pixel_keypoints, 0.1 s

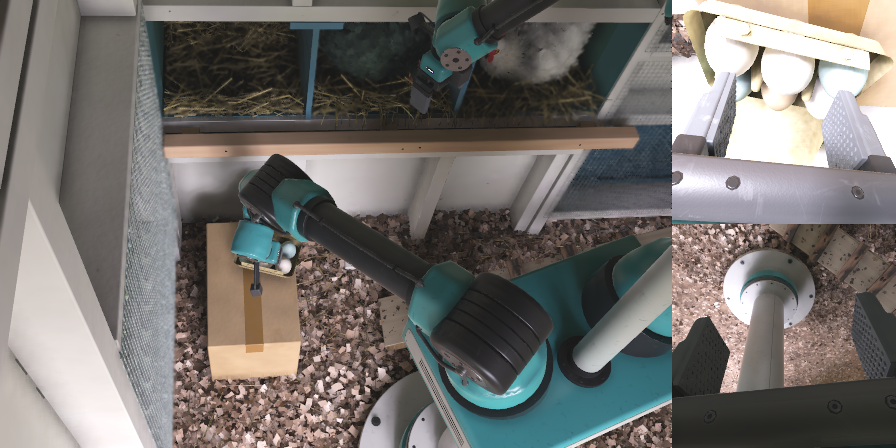R 196 -257 1407, -9 53 84, 72 -54 43, 94. L -181 76 1837, 5 19 98, -98 -20 9, 66. Camera 1929, 9 -53 -84

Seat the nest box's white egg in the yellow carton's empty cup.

L417521481405527483446540482
